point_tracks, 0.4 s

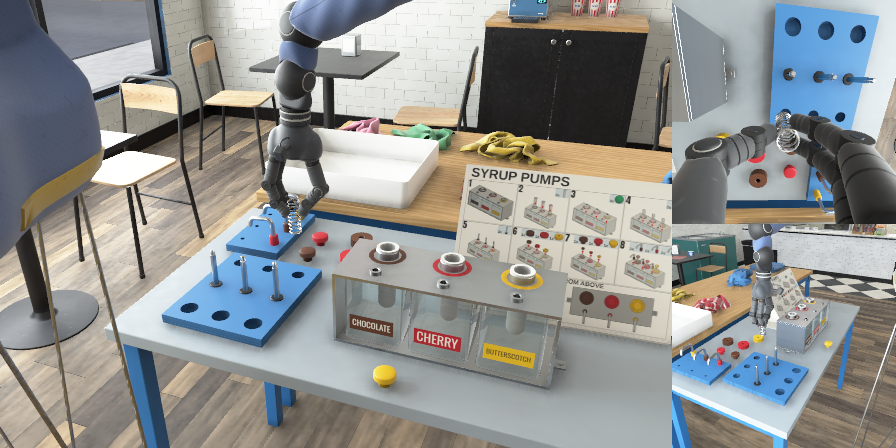R -84 -37 1268, -3 89 46, -93 -20 32, 13, tips 0 -19 175, 15 16 178, -15 18 178. Base. Camera 727, -2 -90 -44
0: (294.2, 150.0, 1.214)
1: (301.4, 206.6, 1.263)
2: (286.8, 203.5, 1.274)
3: (0.000, -0.019, 0.175)
4: (0.015, 0.016, 0.178)
5: (-0.015, 0.018, 0.178)
base: (0.000, 0.000, 0.000)

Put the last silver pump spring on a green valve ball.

0: (333.5, 141.6, 1.154)
1: (336.4, 200.9, 1.205)
2: (326.9, 199.0, 1.211)
3: (0.000, 0.004, 0.164)
4: (0.015, -0.004, 0.170)
5: (-0.015, -0.002, 0.170)
